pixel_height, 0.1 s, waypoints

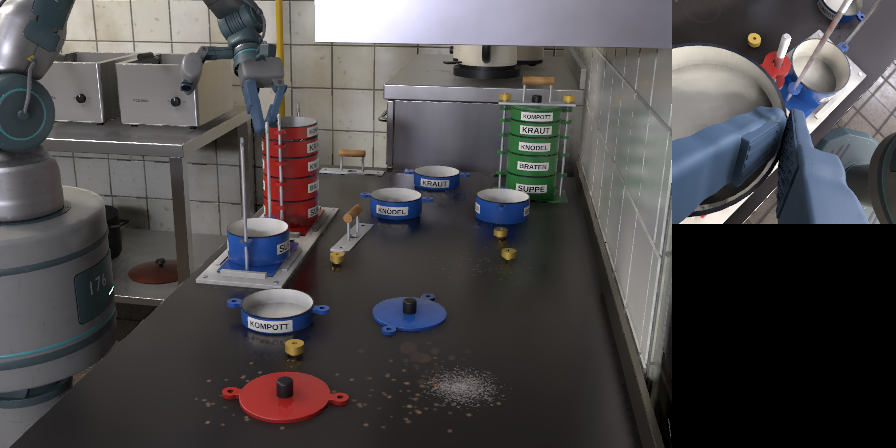R -140 298 1486, 21 75 -62, -94 -2 -34, 2. Base. Camera 505, 0 32 95, 100 0 0

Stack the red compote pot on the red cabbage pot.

R262127207499499500512 B500500500
